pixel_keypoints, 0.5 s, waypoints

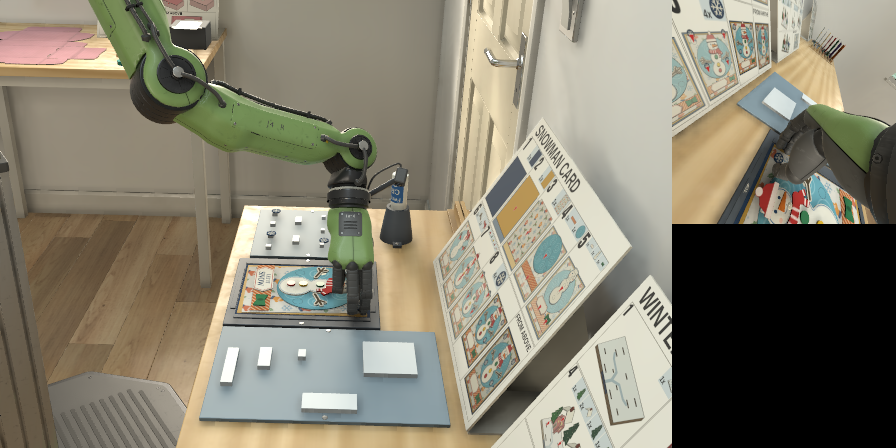R 32 114 1170, -2 89 45, 0 45 -89, 22, tips 15 28 124, 24 65 125, 6 65 126, -10 40 63. Base. Camera 645, 2 -89 -45

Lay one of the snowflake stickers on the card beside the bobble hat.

R519492501517589499517608502t500500501i500500500m500500499r500500502 B500500500
